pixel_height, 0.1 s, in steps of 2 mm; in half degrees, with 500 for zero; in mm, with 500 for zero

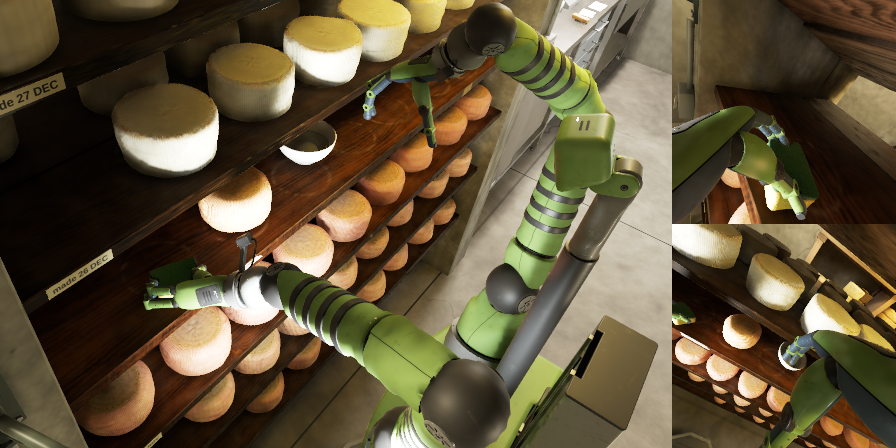R 182 593 886, 0 100 0, -80 0 60, 118, tips 15 -28 141, 23 110 144, 6 110 144. L -212 847 694, -47 57 67, 82 0 58, 79, tips 15 7 143, 24 -85 144, 6 -88 144. Camera 2121, 7 69 72, 99 -10 0

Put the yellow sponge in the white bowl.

L195264641500500500485t500499500i499503500m500504499
